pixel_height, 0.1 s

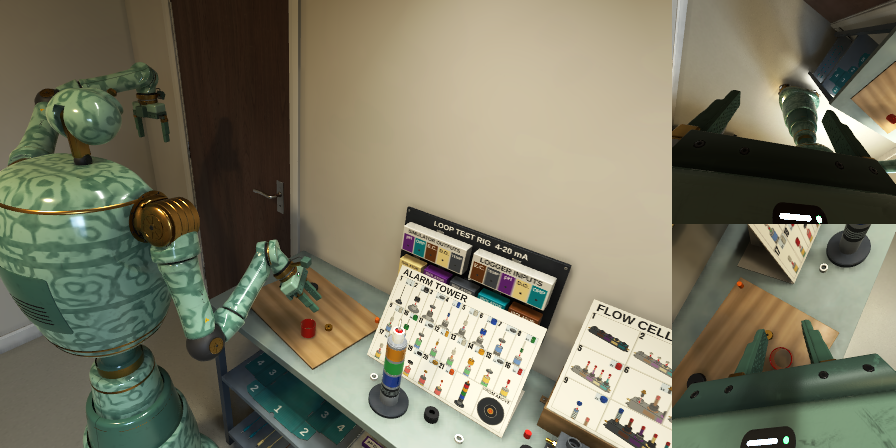R -27 781 975, 66 75 -7, -10 0 -100, 46. L -650 436 1467, 0 100 0, 92 0 -40, 110. Base. Camera 943, 2 46 89, 100 -4 0

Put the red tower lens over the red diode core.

R314301159500500500518 L153135507 B500500500
